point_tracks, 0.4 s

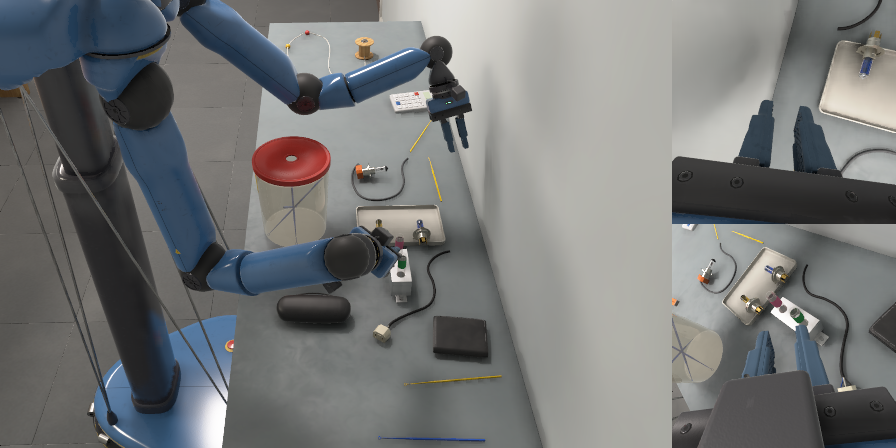R 99 48 1311, 36 -3 93, 75 60 -27, 24. L 292 -190 1600, 28 92 28, -96 27 7, 23. Base. Camera 1096, 0 -75 -66
0: (365.8, 251.7, 1.200)
1: (376.8, 240.5, 1.317)
2: (394.1, 254.1, 1.305)
10: (445.3, 95.1, 1.567)
11: (448.1, 146.3, 1.602)
12: (465.6, 141.3, 1.598)
base: (0.000, 0.000, 0.000)

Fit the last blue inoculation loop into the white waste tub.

0: (394.1, 283.0, 1.157)
1: (409.2, 282.7, 1.272)
2: (423.2, 300.3, 1.253)
10: (445.3, 95.1, 1.567)
11: (448.0, 146.3, 1.602)
12: (465.7, 141.3, 1.598)
